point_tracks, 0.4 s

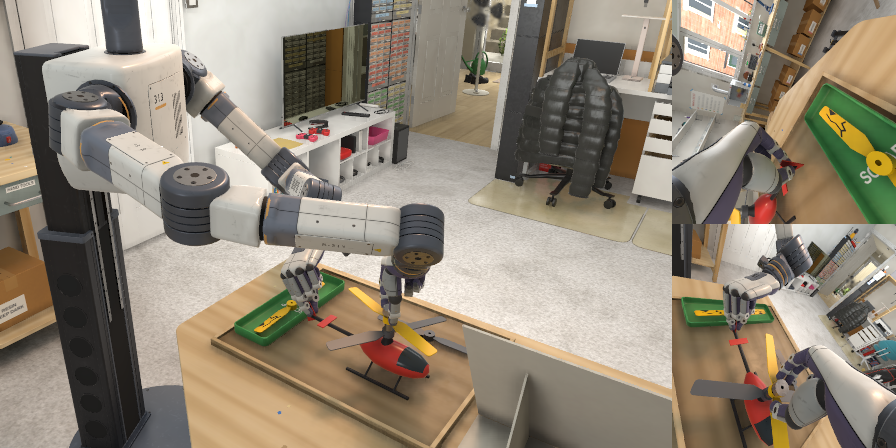R 94 145 1010, -3 90 43, -1 -43 90, 30, tips 14 24 124, 24 69 125, 6 69 125, -10 40 66, -21 40 59. L -47 160 1134, 30 95 4, 61 -22 76, 0, tips 16 -40 124, 17 -52 125, 6 -45 62, -10 -44 56, -22 -42 51. Base. Camera 1521, 3 -91 -42
0: (395.8, 246.2, 0.958)
1: (392.0, 317.2, 0.988)
2: (389.2, 300.7, 1.032)
3: (0.014, 0.024, 0.124)
4: (0.024, 0.069, 0.125)
5: (0.006, 0.069, 0.125)
6: (-0.010, 0.040, 0.066)
7: (-0.021, 0.040, 0.059)
10: (290.8, 247.3, 1.130)
11: (313.4, 305.5, 1.142)
12: (306.7, 309.0, 1.126)
13: (0.016, -0.040, 0.124)
14: (0.017, -0.052, 0.125)
15: (0.006, -0.045, 0.062)
16: (-0.010, -0.044, 0.056)
17: (-0.022, -0.042, 0.051)
base: (0.000, 0.000, 0.000)

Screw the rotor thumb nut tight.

0: (395.7, 244.9, 0.958)
1: (393.8, 316.0, 0.987)
2: (387.7, 299.9, 1.031)
3: (0.015, 0.024, 0.124)
4: (0.024, 0.068, 0.125)
10: (290.7, 247.1, 1.130)
11: (313.4, 305.3, 1.142)
12: (306.6, 308.8, 1.127)
13: (0.019, -0.051, 0.120)
14: (0.018, -0.041, 0.121)
15: (0.006, -0.045, 0.063)
